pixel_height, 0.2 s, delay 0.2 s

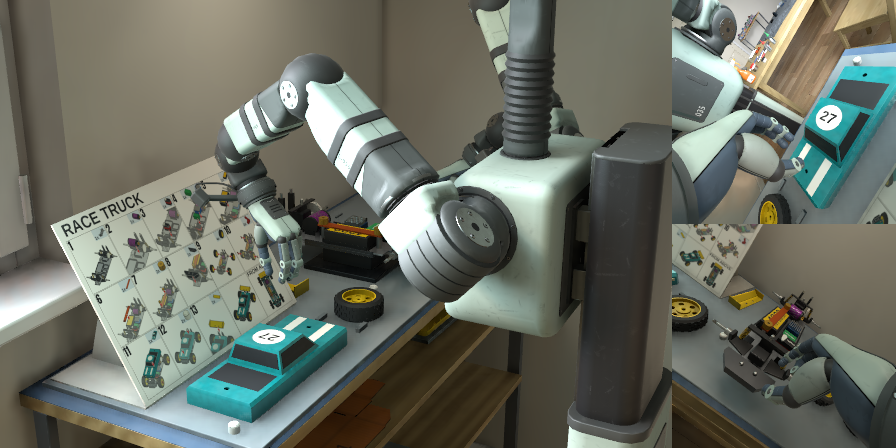R 188 643 1783, -16 95 -26, -87 -1 50, 20, tips 13 17 104, 13 62 105, 6 37 62, -9 34 55. L -102 621 1470, 0 100 1, -72 -1 69, 24, tips 13 -21 104, 20 -57 106, 5 -57 106, -9 -34 55. Base. Camera 772, 0 35 94, 100 1 0

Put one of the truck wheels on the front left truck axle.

R439214130500500500500t500500500i500500500m500500500r500500499 L276271150500500500499t501500500i500499500m500500499r500500500 B500500500
